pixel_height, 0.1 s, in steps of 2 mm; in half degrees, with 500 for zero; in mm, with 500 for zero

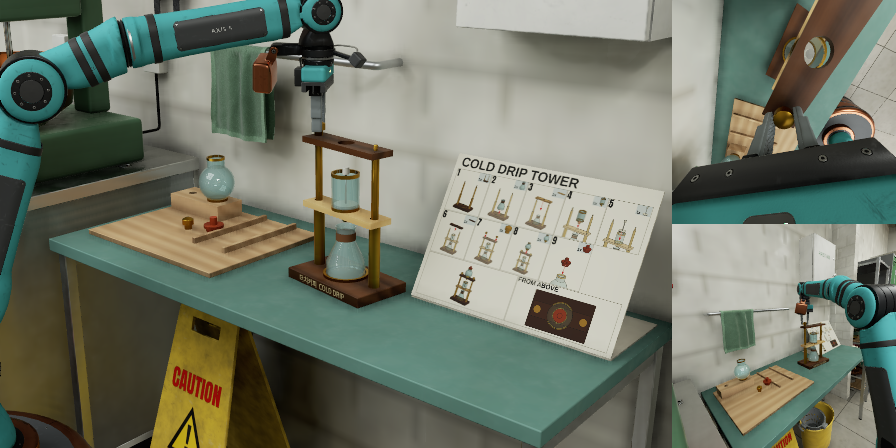R -36 365 1760, 0 100 1, -15 1 -99, 26. Camera 1466, 0 31 95, 100 0 0

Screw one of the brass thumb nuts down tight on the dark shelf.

R317123550499513500474
